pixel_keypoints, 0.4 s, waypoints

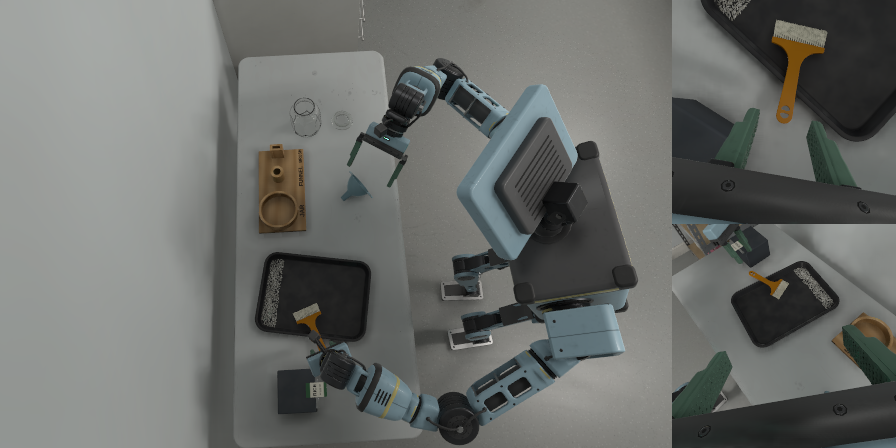R 93 -140 1316, -40 81 43, -88 -47 7, 110. L -38 360 1405, -20 0 98, 91 -36 19, 48. Base. Camera 1562, -1 -35 -94

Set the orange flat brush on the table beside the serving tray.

R553362500 L491691560494669555473683555
